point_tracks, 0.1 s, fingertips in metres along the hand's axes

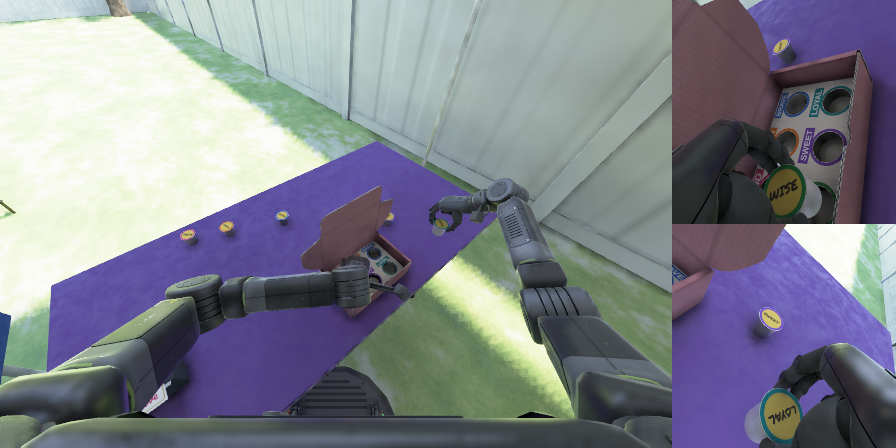R 361 1 771, 0 65 76, -68 -56 48, 38, tips 15 19 124, 24 72 125, 6 71 125, -10 43 56, -22 42 51. L 65 170 640, 0 66 76, -20 74 -64, 39, tips 15 -20 124, 24 -73 125, 6 -74 125, -10 -43 56, -22 -42 51. Base. Head 0 49. Camera 1452, 0 -66 -75
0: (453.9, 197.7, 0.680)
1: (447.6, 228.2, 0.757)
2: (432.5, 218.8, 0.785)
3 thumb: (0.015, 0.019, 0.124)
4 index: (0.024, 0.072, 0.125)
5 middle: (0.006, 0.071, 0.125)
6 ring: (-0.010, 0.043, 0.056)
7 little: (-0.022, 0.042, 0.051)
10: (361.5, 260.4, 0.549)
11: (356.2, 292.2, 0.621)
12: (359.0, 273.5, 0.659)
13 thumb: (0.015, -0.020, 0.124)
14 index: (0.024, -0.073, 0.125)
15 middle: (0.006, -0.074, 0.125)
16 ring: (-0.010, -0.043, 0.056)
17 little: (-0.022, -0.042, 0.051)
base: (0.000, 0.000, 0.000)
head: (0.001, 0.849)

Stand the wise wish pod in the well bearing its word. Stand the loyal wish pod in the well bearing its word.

0: (453.9, 197.7, 0.680)
1: (445.7, 227.0, 0.760)
2: (434.3, 219.9, 0.781)
3 thumb: (0.016, 0.027, 0.123)
4 index: (0.022, 0.066, 0.124)
5 middle: (0.006, 0.068, 0.124)
6 ring: (-0.011, 0.043, 0.056)
7 little: (-0.021, 0.041, 0.052)
10: (361.5, 260.3, 0.549)
11: (356.6, 289.7, 0.626)
12: (358.7, 275.8, 0.654)
13 thumb: (0.017, -0.027, 0.123)
14 index: (0.023, -0.070, 0.125)
15 middle: (0.006, -0.070, 0.124)
16 ring: (-0.010, -0.042, 0.056)
17 little: (-0.021, -0.041, 0.051)
